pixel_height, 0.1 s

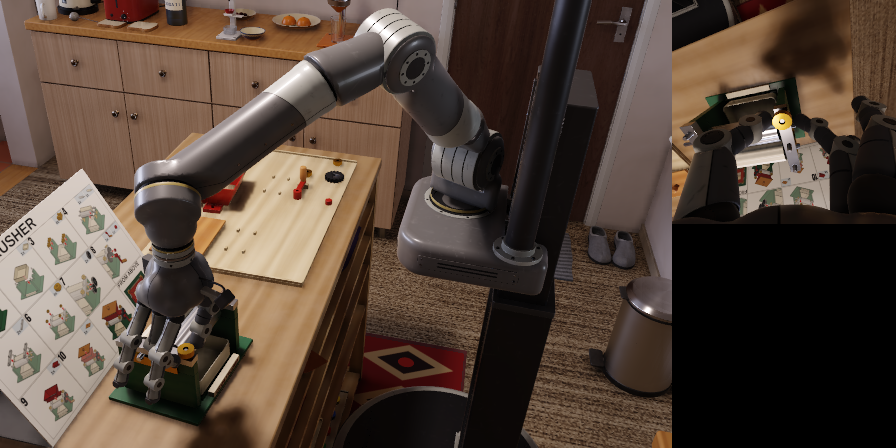R -212 738 791, 0 100 0, -55 0 -83, 29, tips 0 -29 175, 30 96 175, 0 24 177, -30 103 173. Base. Camera 877, 2 53 85, 100 -4 0

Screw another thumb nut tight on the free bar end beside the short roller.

R183346140500500500504t500499500i500515492m500503500r500512492 B500500500
